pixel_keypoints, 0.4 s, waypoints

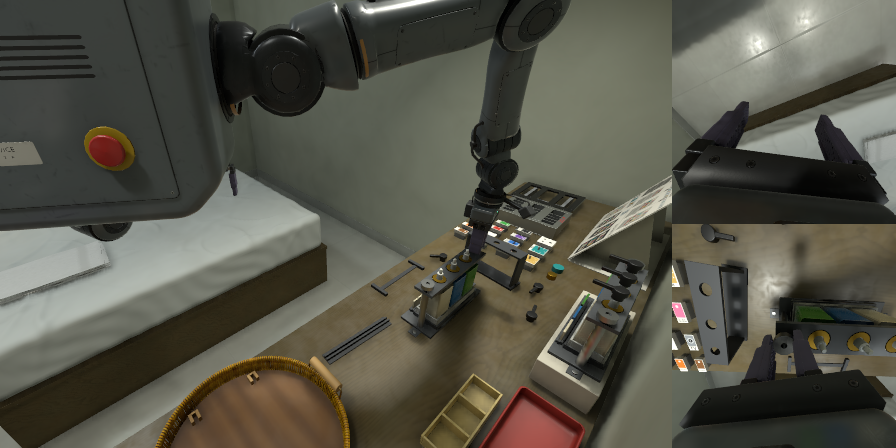R 368 55 835, 1 86 51, -58 42 -70, 27. L -371 -101 1004, 1 86 51, -99 8 -11, 94. Base. Camera 1423, -1 -86 -51

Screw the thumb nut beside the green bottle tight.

R649469501642529482635530520 L374395500 B500500500
